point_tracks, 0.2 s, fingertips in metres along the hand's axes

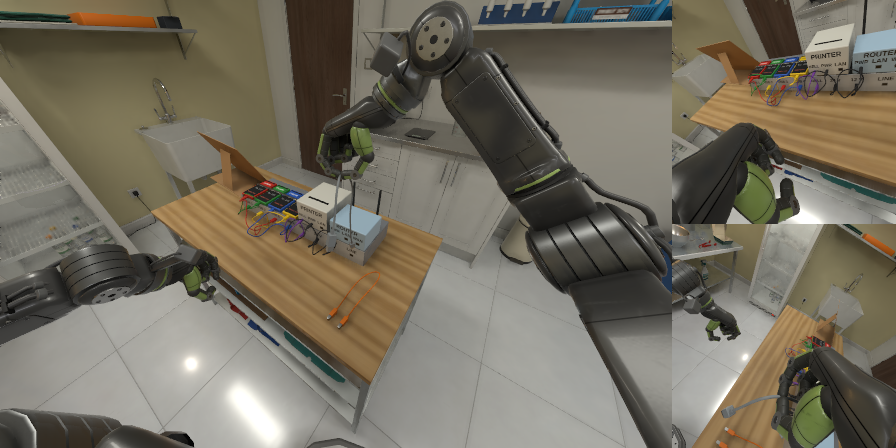R 7 -79 400, -12 86 50, -82 -37 44, 0, tips 18 36 106, 22 48 108, 7 45 64, -10 43 56, -22 42 52. L -273 141 510, 25 73 64, 17 61 -77, 10, tips 17 -29 106, 18 -64 108, 7 -43 74, -10 -41 66, -21 -39 60. Base. Head 16 39. Camera 629, 0 -78 -63
0: (348.8, 102.7, 0.339)
1: (343.5, 180.1, 0.395)
2: (334.2, 176.9, 0.404)
3 thumb: (0.018, 0.036, 0.106)
4 index: (0.022, 0.048, 0.108)
5 middle: (0.007, 0.045, 0.064)
6 ring: (-0.010, 0.043, 0.056)
7 little: (-0.022, 0.042, 0.052)
10: (178.4, 250.8, 0.433)
11: (213.4, 290.7, 0.498)
12: (216.6, 279.9, 0.521)
13 thumb: (0.017, -0.029, 0.106)
14 index: (0.018, -0.064, 0.108)
15 middle: (0.007, -0.043, 0.074)
16 ring: (-0.010, -0.041, 0.066)
17 little: (-0.021, -0.039, 0.060)
base: (0.000, 0.000, 0.000)
head: (0.273, 0.681)

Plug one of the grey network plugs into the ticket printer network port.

0: (348.8, 102.6, 0.339)
1: (343.5, 180.1, 0.395)
2: (334.1, 176.8, 0.404)
3 thumb: (0.018, 0.041, 0.104)
4 index: (0.021, 0.044, 0.105)
13 thumb: (0.018, -0.029, 0.106)
14 index: (0.018, -0.065, 0.108)
17 little: (-0.021, -0.039, 0.059)
